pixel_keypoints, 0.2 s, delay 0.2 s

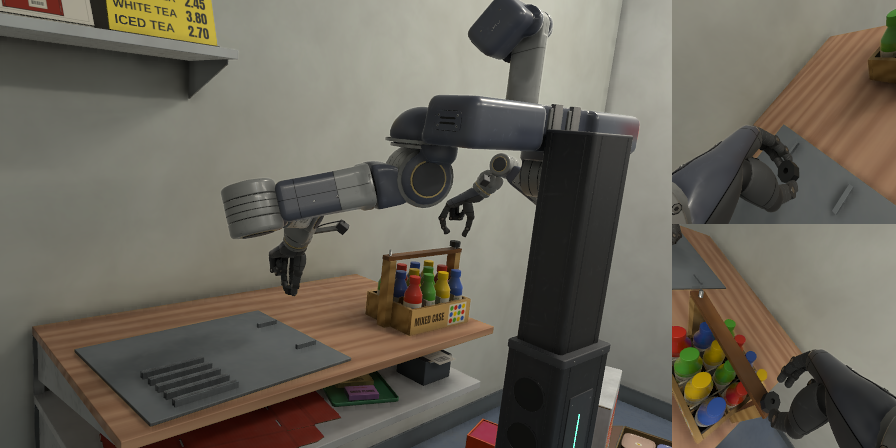R 359 21 1702, -8 98 19, -88 -16 45, 38, tips 15 21 124, 24 73 125, 7 73 125, -9 40 66, -21 39 60. L -109 155 1386, -8 98 19, 37 20 -91, 23, tips 15 -26 124, 24 -65 125, 6 -64 125, -10 -42 56, -22 -42 51. Base. Camera 564, 8 -98 -19

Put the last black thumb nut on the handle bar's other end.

R623450500629511499608507501t500500500i500499500m500499500r500500499l500500499 L485490545482561549480556540t501487497i499507498m499506498r500500500l501501501 B500500500
